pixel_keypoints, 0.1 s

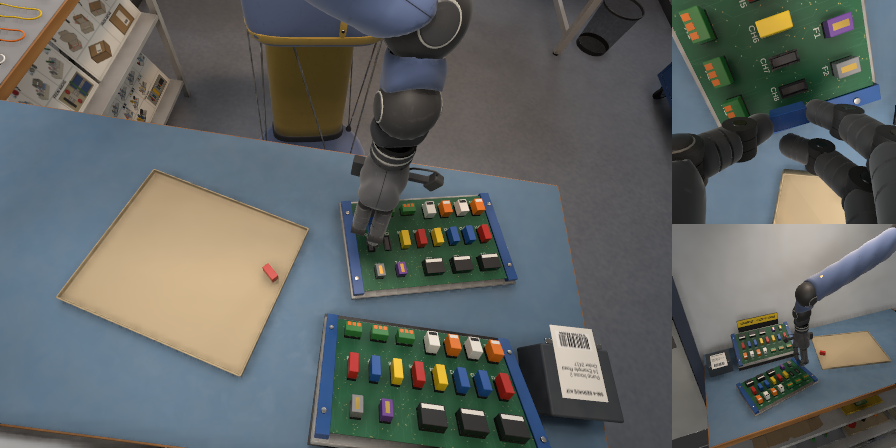R 61 -9 633, -9 49 87, -25 83 -50, 14, tips 0 -20 175, 15 26 179, -15 7 173. Camera 657, 9 -43 -90

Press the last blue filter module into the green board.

R563443517549494507547507518t500515494i500475491m500500500
